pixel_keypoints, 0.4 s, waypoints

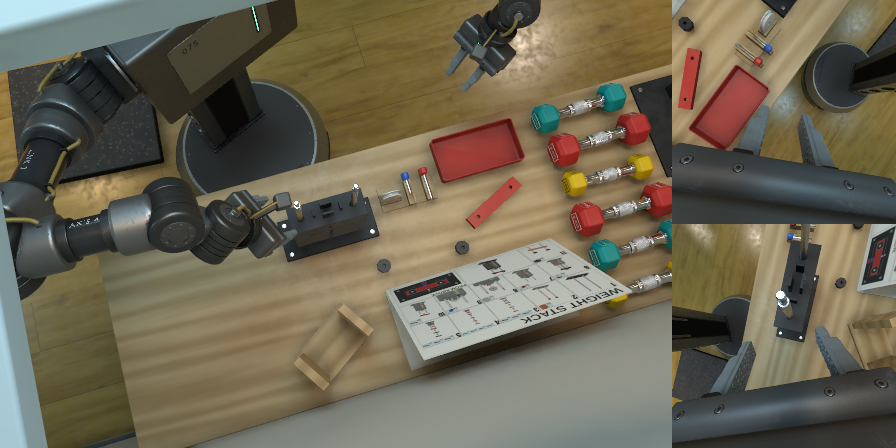R -110 -10 1006, 32 -11 94, 65 75 -13, 72. L 257 -304 1143, -32 44 84, -65 -75 14, 36. Base. Camera 1311, 0 -18 -98

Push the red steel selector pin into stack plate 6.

R409500500 L625277568593333557617348560
